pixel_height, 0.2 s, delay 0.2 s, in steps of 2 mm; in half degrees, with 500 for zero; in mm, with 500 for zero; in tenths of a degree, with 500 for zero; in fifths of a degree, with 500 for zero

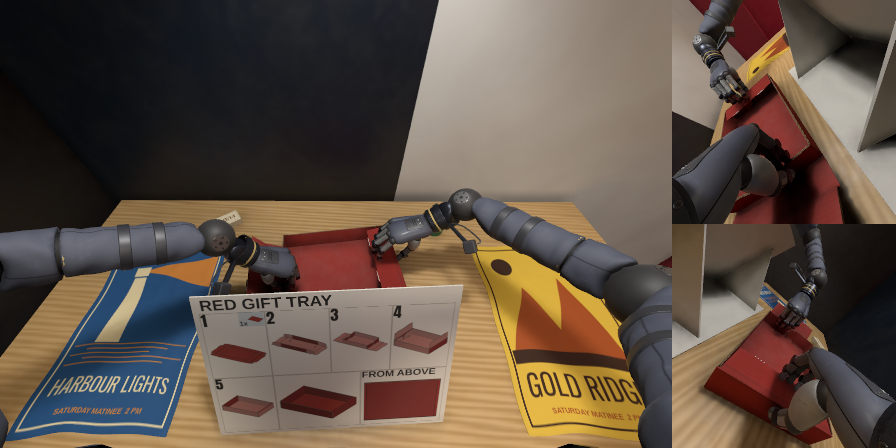R 141 582 397, -26 96 -2, -96 -27 -10, 41, tips 15 19 125, 21 74 126, 4 76 126, -12 70 122, -28 72 110. L -129 602 318, 0 100 0, -99 0 -12, 0, tips 16 -39 124, 22 -52 125, 3 -51 125, -13 -50 122, -27 -50 109. Base. Head 0 49. Camera 1440, 0 75 66, 100 0 0

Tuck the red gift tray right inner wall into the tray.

R389254431500500500497t500502500i500499500m500498500r500501500l500500500 L283286419500500500500t502480492i499509497m501506497r501504498l500500500 B500500500 E500501
